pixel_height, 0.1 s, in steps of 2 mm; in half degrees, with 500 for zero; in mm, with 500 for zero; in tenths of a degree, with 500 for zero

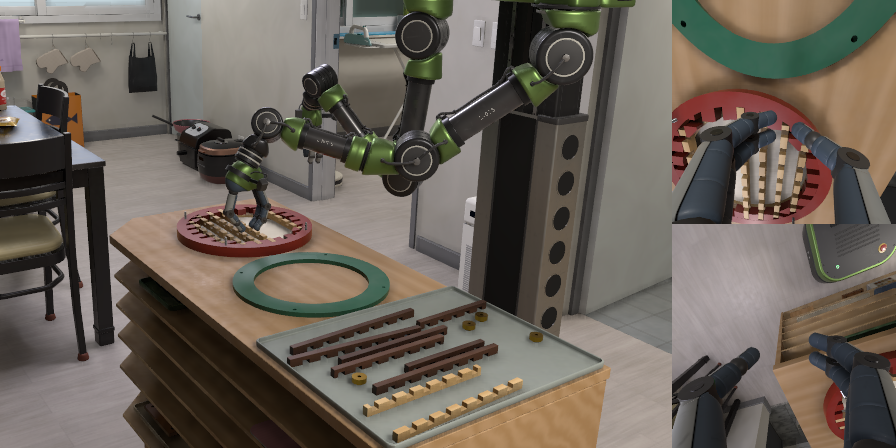R -57 559 2275, 0 100 0, 35 0 -94, 54, tips 0 -36 145, 12 35 147, -12 35 147. L -185 608 1779, 7 100 3, -82 8 -56, 16, tips 0 17 145, 12 -16 146, -12 -16 146. Base. Camera 1527, 1 32 95, 100 -3 0

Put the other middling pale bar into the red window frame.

R309154484500500500499t500500500i500500499m500500499 L248224460500499500501t500499500i500501500m500500500 B500500500
